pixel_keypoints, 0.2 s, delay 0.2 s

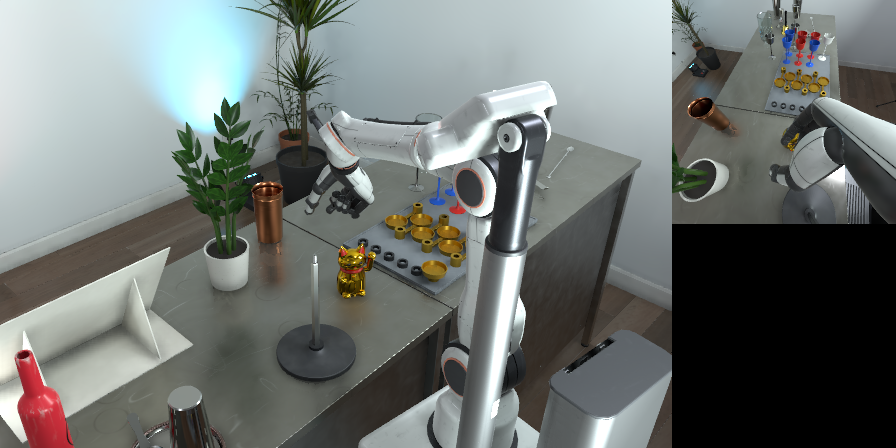R -33 -39 1623, -53 61 58, 72 -3 69, 25, tips 21 34 177, 21 99 178, 9 62 105, -14 57 94, -31 56 85. Base. Camera 1115, 0 -85 -53

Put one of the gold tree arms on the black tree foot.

R539420548509468553524463553t500500500i500500500m500500499r500499500l500500500 B500500500
